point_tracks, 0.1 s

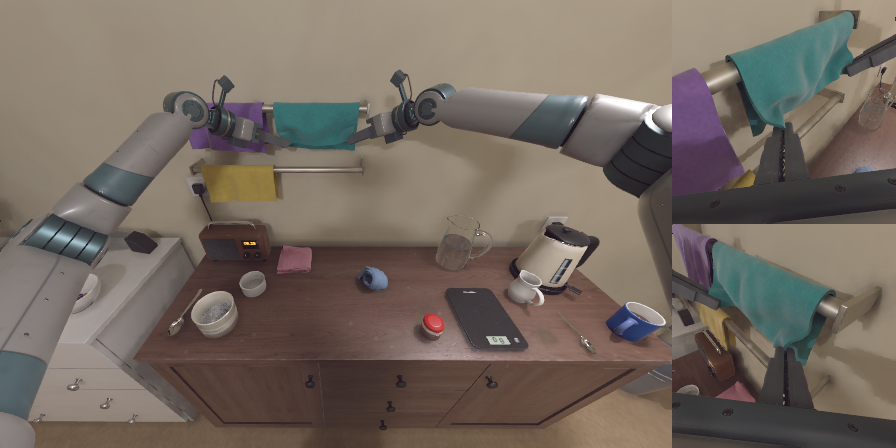R 53 -258 682, -62 -1 79, 73 -38 57, 3. L -161 -247 685, 62 -1 79, 73 37 -57, 3. Base. Head 0 35. Camera 802, 0 -82 -58
0: (383.5, 125.2, 0.587)
1: (349.9, 138.9, 0.675)
2: (355.0, 137.7, 0.688)
10: (245.7, 129.8, 0.590)
11: (284.5, 142.8, 0.678)
12: (280.0, 141.5, 0.691)
base: (0.000, 0.000, 0.000)
head: (0.000, 0.610)

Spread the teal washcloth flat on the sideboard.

0: (386.3, 117.3, 0.553)
1: (350.2, 134.2, 0.640)
2: (355.8, 133.2, 0.654)
10: (239.6, 119.3, 0.553)
11: (281.5, 135.8, 0.641)
12: (276.7, 134.8, 0.655)
head: (-0.002, 0.610)
